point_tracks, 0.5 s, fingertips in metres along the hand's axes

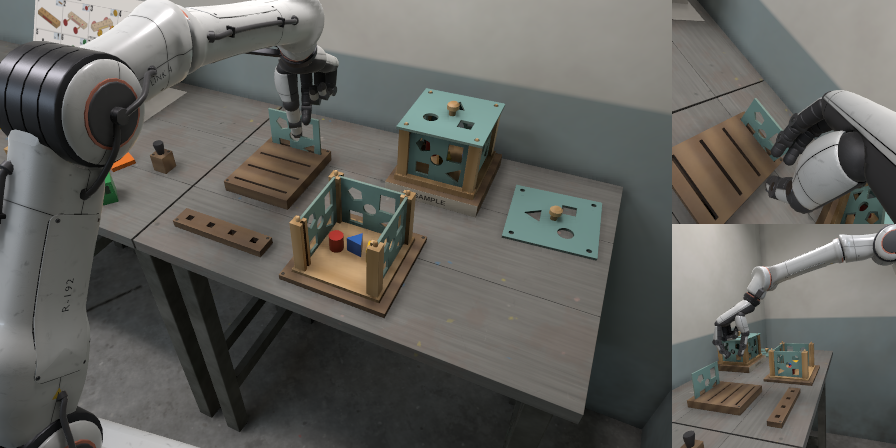R -76 -208 1069, 1 75 66, 9 -66 75, 26, tips 22 43 177, 34 90 178, 9 90 178, -14 57 94, -30 55 85. Base. Camera 711, -3 -74 -67
0: (293.6, 64.4, 0.989)
1: (295.8, 126.4, 1.051)
2: (298.9, 114.6, 1.086)
3 thumb: (0.022, 0.043, 0.177)
4 index: (0.034, 0.090, 0.178)
5 middle: (0.009, 0.090, 0.178)
6 ring: (-0.014, 0.057, 0.094)
7 little: (-0.030, 0.055, 0.085)
base: (0.000, 0.000, 0.000)

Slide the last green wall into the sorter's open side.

0: (286.1, 46.7, 1.061)
1: (285.7, 105.3, 1.125)
2: (296.3, 95.6, 1.156)
3 thumb: (0.022, 0.042, 0.177)
6 ring: (-0.014, 0.058, 0.094)
7 little: (-0.030, 0.055, 0.084)
